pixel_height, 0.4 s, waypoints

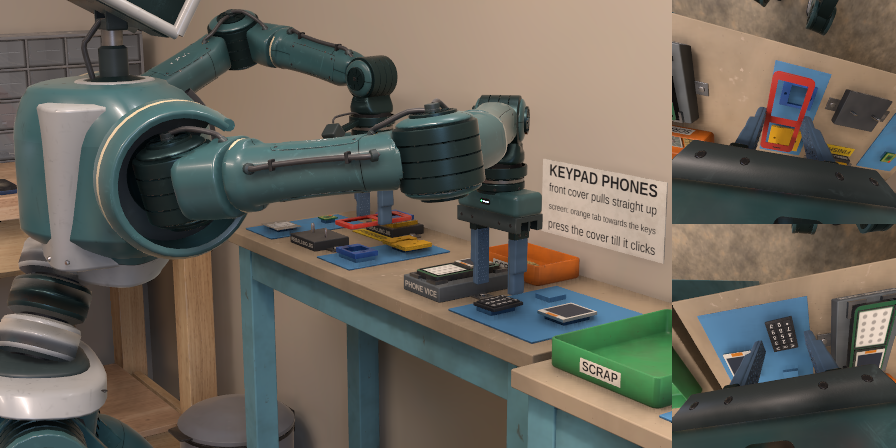R 203 396 1403, 0 100 0, -57 0 82, 55. L 51 365 1680, 0 100 0, -52 0 85, 49. Base. Camera 440, 0 22 98, 100 2 0

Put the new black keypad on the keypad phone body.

R498283038500500500500 L373212075500500500493 B500500500
